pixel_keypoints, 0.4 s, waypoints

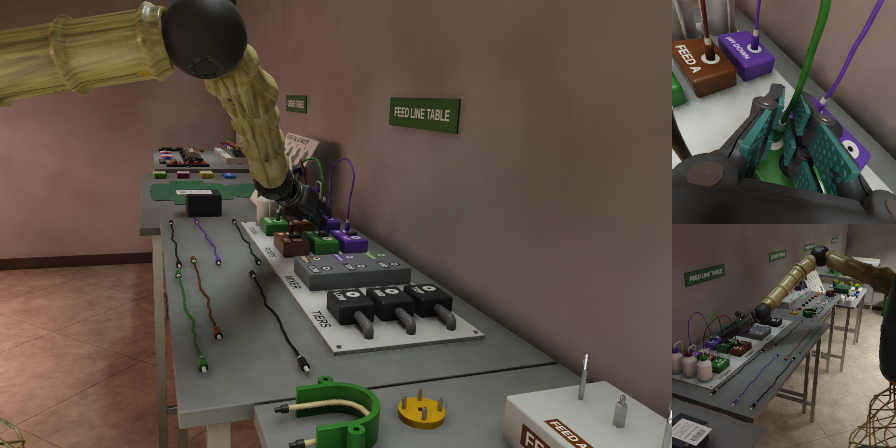R -41 -23 1404, 42 32 85, 86 14 -48, 11. Camera 378, 4 -97 -22

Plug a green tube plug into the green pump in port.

R460472503478497501485498504
